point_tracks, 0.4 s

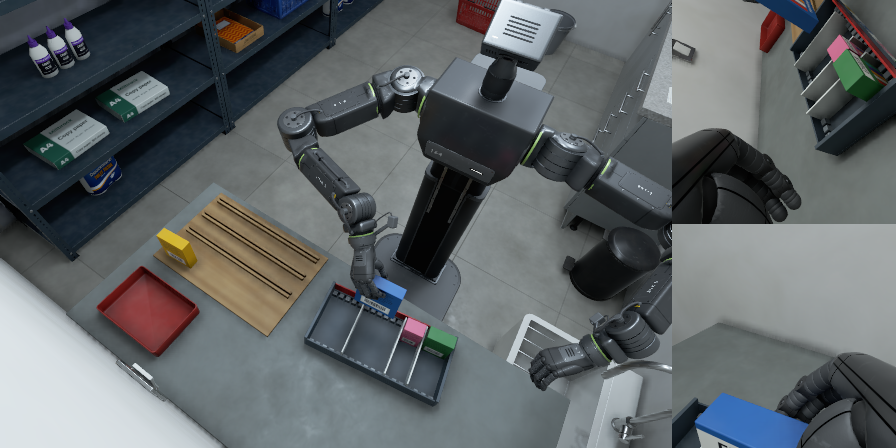R 112 152 975, 53 66 53, -39 75 -54, 25, tips 13 18 105, 17 56 105, 3 56 105, -11 54 102, -23 53 92. L 454 335 902, -12 80 58, 99 12 3, 13, tips 13 -26 105, 18 -51 105, 3 -52 105, -11 -52 102, -23 -54 92. Base. Camera 1121, 6 -56 -83
0: (356.8, 255.8, 0.911)
1: (385.0, 279.4, 0.987)
2: (378.8, 295.0, 0.963)
3: (0.013, 0.018, 0.105)
4: (0.017, 0.056, 0.105)
5: (0.003, 0.056, 0.105)
6: (-0.011, 0.054, 0.102)
7: (-0.023, 0.053, 0.092)
10: (566.1, 340.9, 0.832)
11: (548.8, 376.4, 0.903)
12: (534.4, 374.7, 0.902)
13: (0.013, -0.026, 0.105)
14: (0.018, -0.051, 0.105)
15: (0.003, -0.052, 0.105)
16: (-0.011, -0.052, 0.102)
17: (-0.023, -0.054, 0.092)
base: (0.000, 0.000, 0.000)

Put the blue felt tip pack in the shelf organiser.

0: (367.9, 263.3, 0.922)
1: (394.2, 287.4, 0.996)
2: (390.6, 298.0, 0.980)
3: (0.012, 0.036, 0.100)
4: (0.017, 0.046, 0.102)
5: (0.004, 0.052, 0.104)
6: (-0.010, 0.052, 0.102)
7: (-0.024, 0.053, 0.092)
10: (566.1, 340.8, 0.832)
11: (548.8, 376.3, 0.903)
12: (534.4, 374.7, 0.902)
